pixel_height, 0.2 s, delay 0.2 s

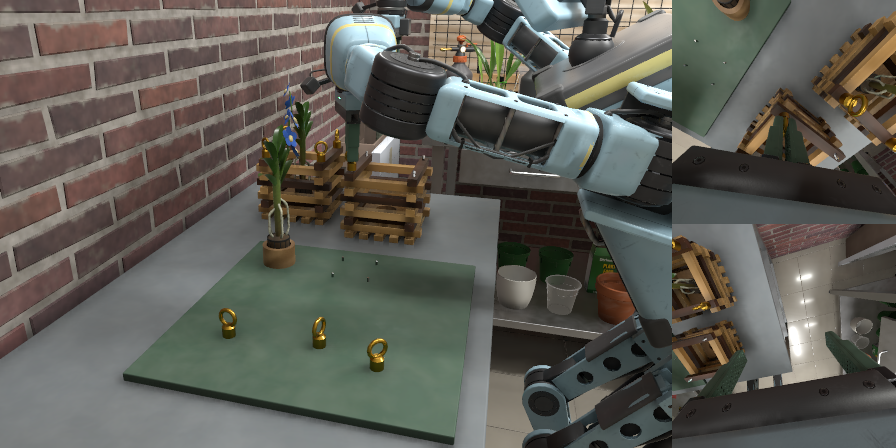R 126 146 1373, 0 100 0, 29 0 96, 110. L 31 268 1048, 0 100 0, -18 0 98, 6. Base. Camera 433, 0 36 93, 100 0 0

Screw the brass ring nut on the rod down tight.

R388068287 L351153165500500500531 B500500500
